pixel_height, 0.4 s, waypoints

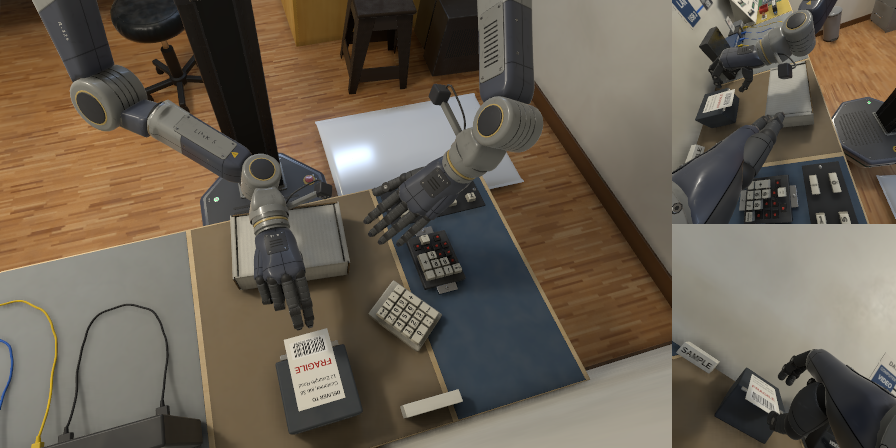R -47 646 182, 19 71 -68, 18 -71 -68, 46, tips 15 17 125, 23 77 126, 6 77 125, -10 40 66, -22 39 60. L 154 633 394, 8 94 34, 81 -26 53, 28, tips 56 -104 74, 27 -144 96, 4 -150 106, -18 -145 97, -40 -123 85. Base. Camera 768, 1 88 47, 100 -2 0

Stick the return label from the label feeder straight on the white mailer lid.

R301313114500500500494t500506500i500494500m500495500r500500500l500500500 L412196135t500500501i500500500m500497496r500501500
